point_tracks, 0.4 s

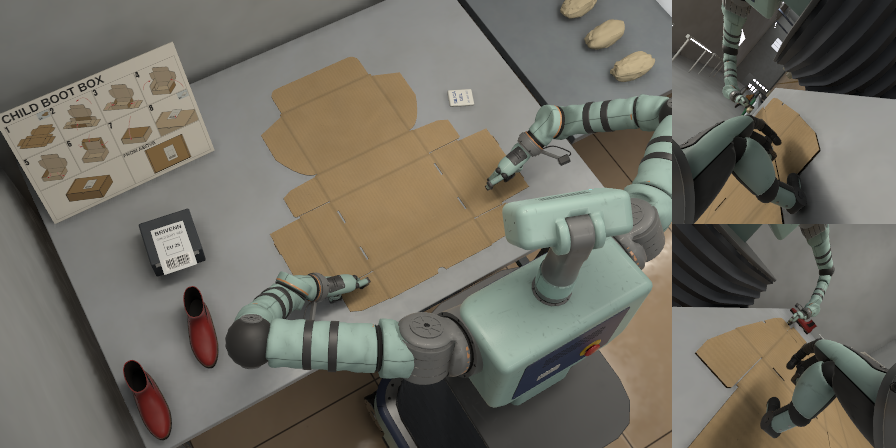R 389 -93 1875, -27 55 79, -77 36 -52, 29, tips 13 11 91, 13 67 91, 5 37 63. L 36 160 1790, 24 29 93, -88 46 8, 29, tips 12 -11 91, 13 -68 91, 5 -37 62. Base. Camera 1696, 3 -42 -91
0: (518.2, 153.7, 1.780)
1: (502.3, 181.1, 1.888)
2: (488.8, 187.9, 1.863)
3: (0.013, 0.011, 0.091)
4: (0.013, 0.067, 0.091)
5: (0.005, 0.037, 0.063)
10: (338.4, 280.4, 1.679)
11: (341.2, 296.8, 1.792)
12: (359.9, 287.3, 1.788)
13: (0.012, -0.011, 0.091)
14: (0.013, -0.068, 0.091)
15: (0.005, -0.037, 0.062)
base: (0.000, 0.000, 0.000)

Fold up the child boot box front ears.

0: (529.4, 178.2, 1.785)
1: (513.0, 204.5, 1.892)
2: (499.8, 211.7, 1.867)
4: (0.013, 0.067, 0.092)
5: (0.005, 0.036, 0.063)
10: (338.2, 280.4, 1.679)
11: (341.2, 296.8, 1.792)
12: (359.7, 287.4, 1.788)
